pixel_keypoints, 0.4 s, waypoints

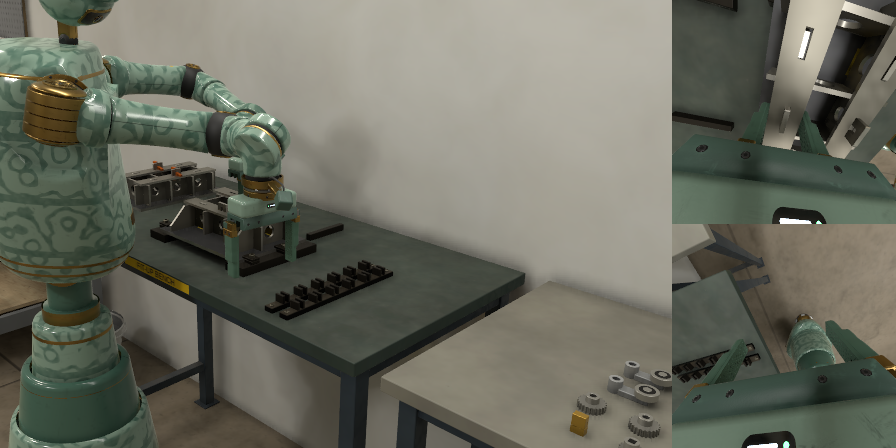R -125 64 1241, -3 95 32, -74 20 -64, 110. L -219 -57 1871, -3 95 32, -68 22 -70, 40. Base. Camera 650, 3 -95 -32

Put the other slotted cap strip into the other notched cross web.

R426454500456542500395568499 L414403502408473503422467500 B500500500
